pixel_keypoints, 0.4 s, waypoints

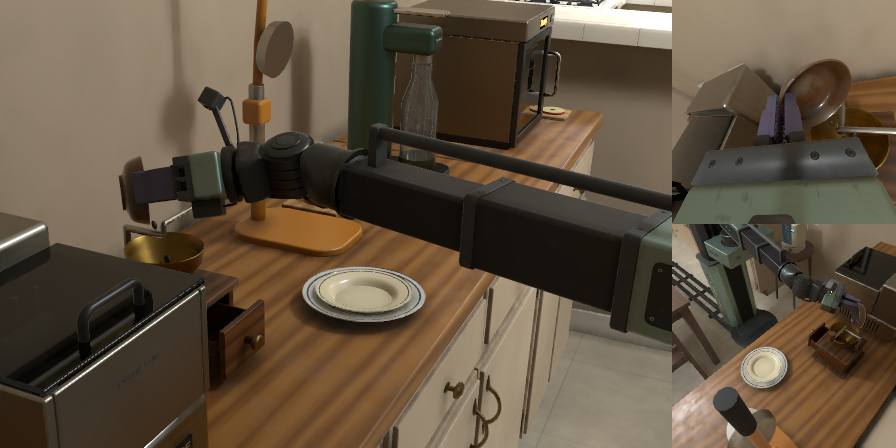R -235 -45 1090, -99 14 9, 9 0 100, 7. Camera 627, 2 -93 -38

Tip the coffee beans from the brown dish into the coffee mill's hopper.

R410416500313420505319430499
